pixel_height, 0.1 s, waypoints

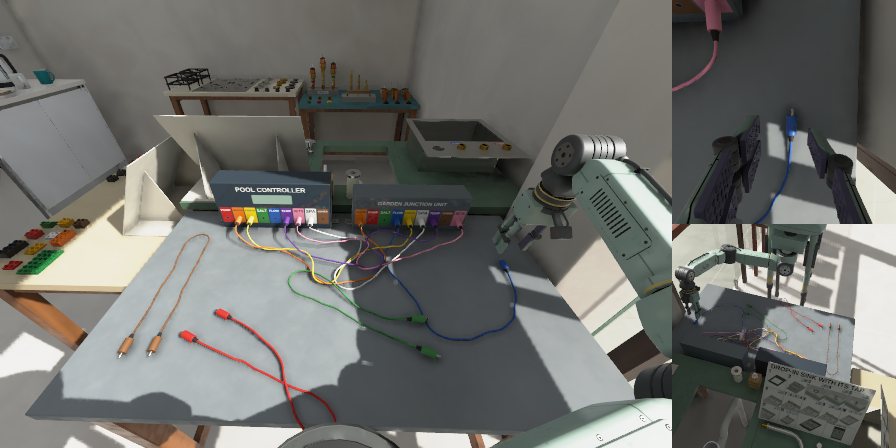R 428 427 453, 2 98 17, 100 -1 -7, 46. Base. Camera 515, 0 63 78, 100 0 0

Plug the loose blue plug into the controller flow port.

R516248078498499501500 B500500500
